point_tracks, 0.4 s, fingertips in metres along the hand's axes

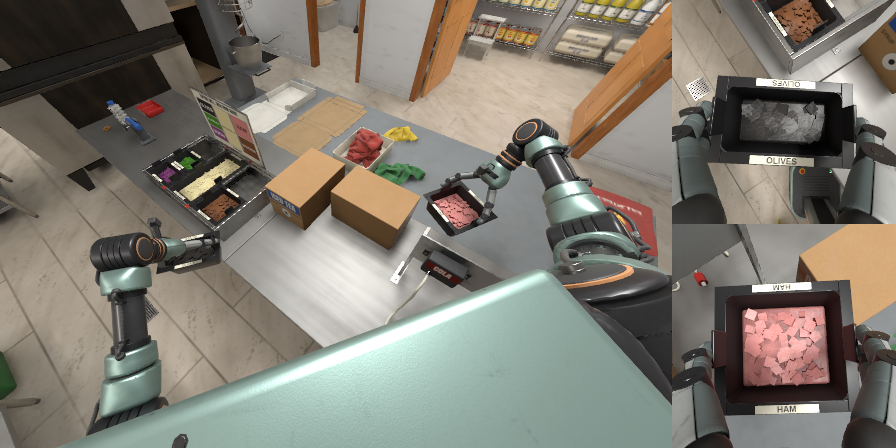R 403 -71 718, -44 64 63, -39 -77 51, 126, tips 0 -82 140, 12 81 142, -12 82 141. L -444 73 665, -15 8 99, 96 -25 17, 126, tips 0 83 140, 12 -80 142, -12 -82 141. Base. Camera 1689, 0 -55 -83
0: (494.0, 171.5, 0.643)
1: (477.1, 218.1, 0.681)
2: (446.2, 185.4, 0.755)
3 thumb: (0.000, -0.082, 0.140)
4 index: (0.012, 0.081, 0.142)
5 middle: (-0.012, 0.082, 0.141)
10: (160.5, 249.2, 0.547)
11: (211.2, 241.3, 0.677)
12: (158.7, 254.3, 0.653)
13 thumb: (0.000, 0.083, 0.140)
14 index: (0.012, -0.080, 0.142)
15 middle: (-0.012, -0.082, 0.141)
base: (0.000, 0.000, 0.000)

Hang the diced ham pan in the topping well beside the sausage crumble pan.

0: (472.1, 152.7, 0.632)
1: (446.8, 198.3, 0.676)
2: (430.1, 165.0, 0.756)
3 thumb: (0.000, -0.060, 0.148)
4 index: (0.012, 0.064, 0.147)
5 middle: (-0.012, 0.064, 0.148)
10: (173.7, 234.9, 0.567)
11: (220.3, 229.6, 0.697)
12: (169.7, 242.2, 0.673)
13 thumb: (0.000, 0.060, 0.148)
14 index: (0.012, -0.065, 0.148)
15 middle: (-0.012, -0.063, 0.149)
